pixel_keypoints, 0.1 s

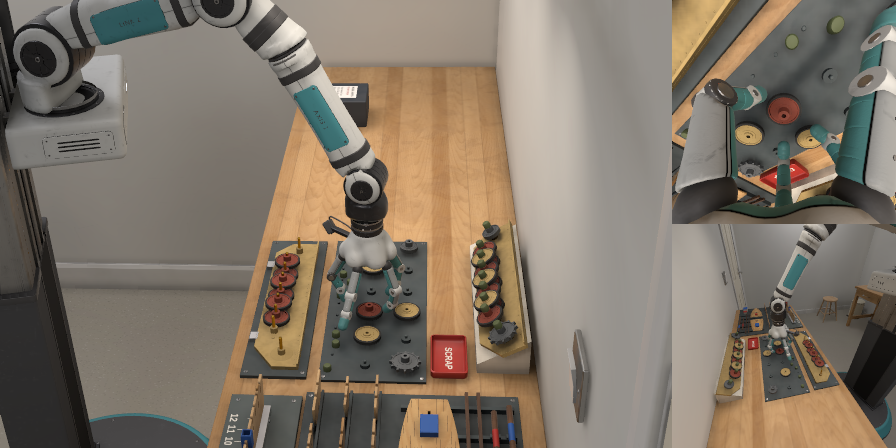R 63 138 1938, 4 85 52, 99 4 -13, 74, tips 0 -45 146, 112 -36 130, 26 36 147, -27 36 147, -110 -35 132. Base. Camera 1173, -4 -85 -52

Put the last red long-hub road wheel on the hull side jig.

R530534503509611503554615503t500504500i501500499m497495500r504495500l497499496
